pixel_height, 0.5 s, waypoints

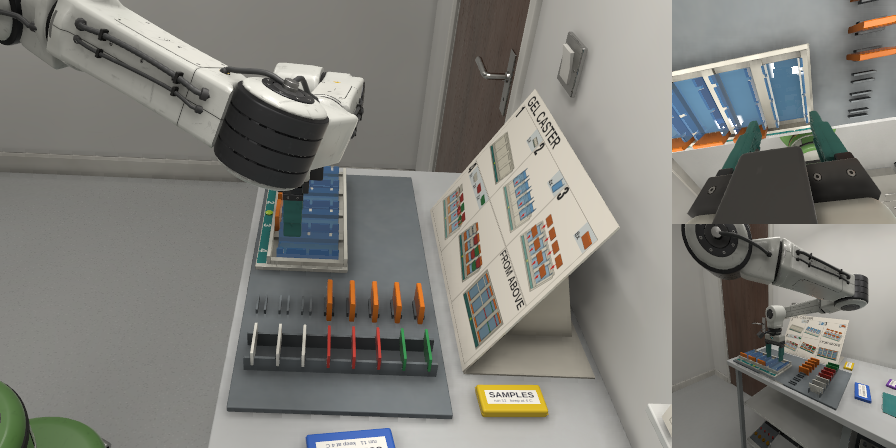R -42 619 920, -1 100 0, 0 0 -100, 70. Base. Camera 707, 3 57 82, 100 -5 0

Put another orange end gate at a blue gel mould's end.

R326267080500501499500 B500500500
